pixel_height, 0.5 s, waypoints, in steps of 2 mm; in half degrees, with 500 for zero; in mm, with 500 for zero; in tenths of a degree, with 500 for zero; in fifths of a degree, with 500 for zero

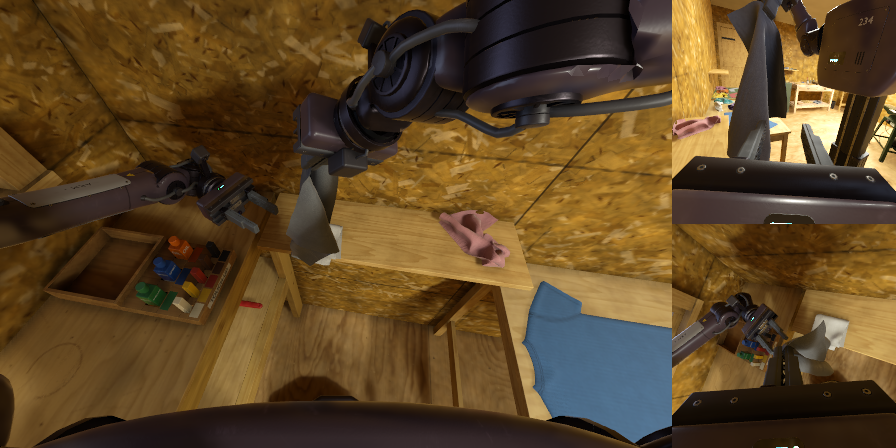R -35 242 307, -49 74 45, 87 40 29, 2. L -144 399 330, 84 0 -55, -55 0 -84, 45. Base. Head 0 52. Camera 1634, 0 79 62, 100 0 0

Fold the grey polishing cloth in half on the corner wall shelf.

R310160696500500500498 L267220617500500500479 B500500500 E500500
